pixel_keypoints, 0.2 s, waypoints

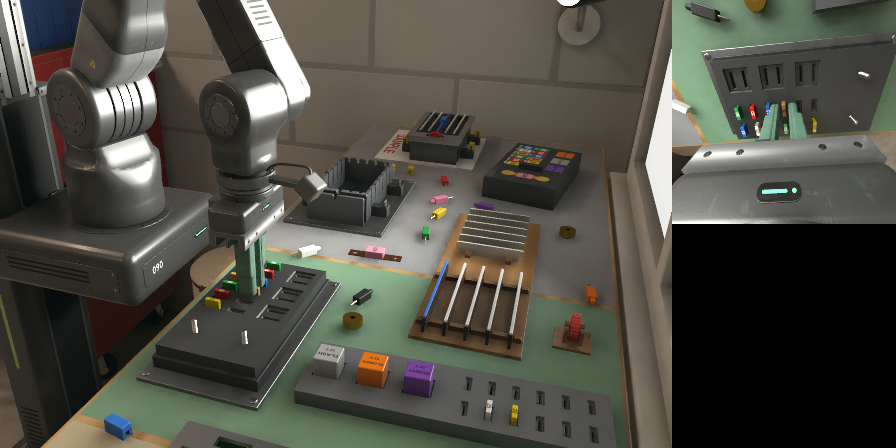R -107 72 804, -1 90 43, -33 40 -85, 13. Base. Camera 466, 0 -90 -43

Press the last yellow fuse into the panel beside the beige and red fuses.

R415431481427556482415574482 B500500500
